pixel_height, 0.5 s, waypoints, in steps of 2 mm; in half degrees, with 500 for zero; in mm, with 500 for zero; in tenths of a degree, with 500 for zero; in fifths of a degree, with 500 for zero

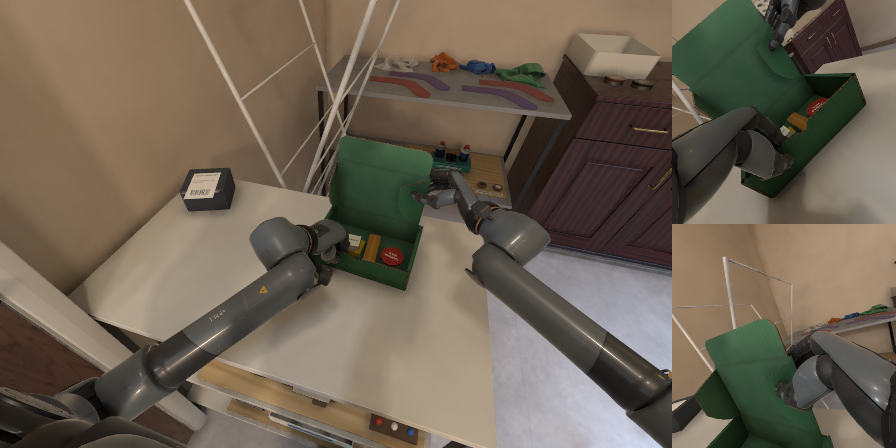R 174 404 511, -80 42 43, 31 -32 89, 8, tips 16 38 121, 25 64 125, 6 61 123, -14 59 121. L 2 531 431, 13 98 17, -56 22 -80, 0, tips 17 -42 122, 24 -57 125, 6 -54 124, -13 -50 121. Base. Head 17 45. Camera 1384, 0 70 71, 100 0 0

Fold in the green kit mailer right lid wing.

R419190492505490491569t502455500i502526499m500526501r498527500 L335260420498500501500t503477489i498520492m500506497r500504498 B500500500
